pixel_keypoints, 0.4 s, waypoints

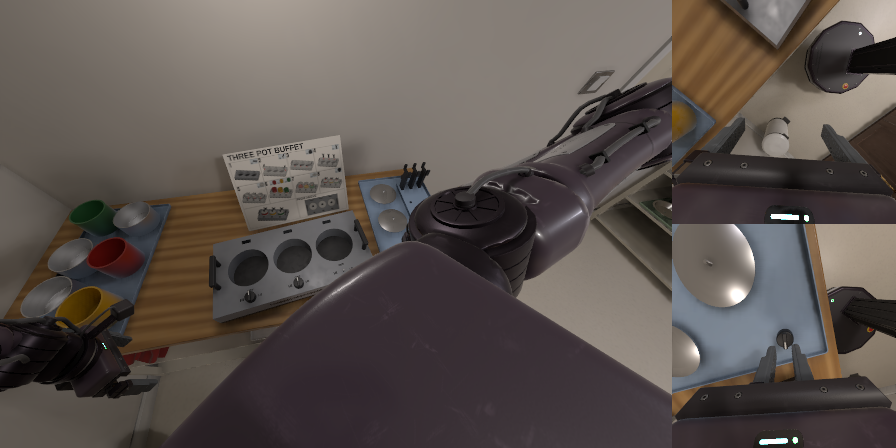R 229 136 746, 0 57 82, -5 82 -57, 22. L -417 287 465, 0 57 82, 76 53 -37, 110. Base. Head -49 55. Camera 761, 0 -57 -82

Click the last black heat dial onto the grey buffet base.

R575542543565558537566575538 L246698500 B500500500
